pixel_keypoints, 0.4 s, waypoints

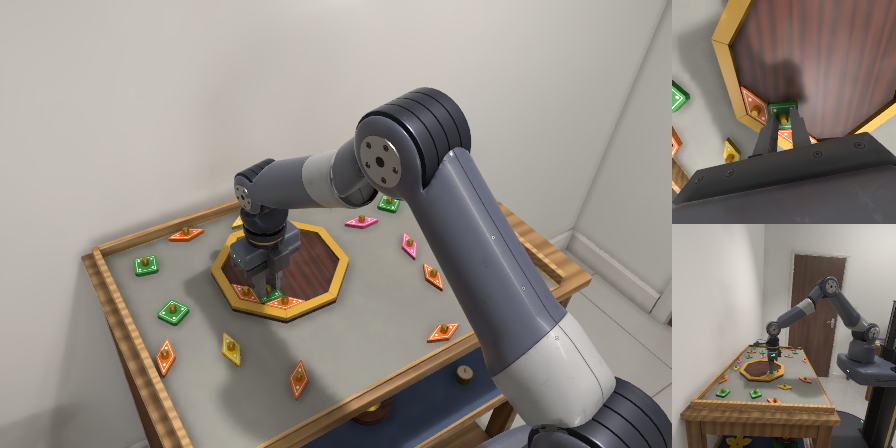R -119 109 1052, -4 74 67, 75 -43 51, 20. Base. Camera 831, 4 -74 -67

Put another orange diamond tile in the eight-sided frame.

R428509492420594491441575494 B500500500
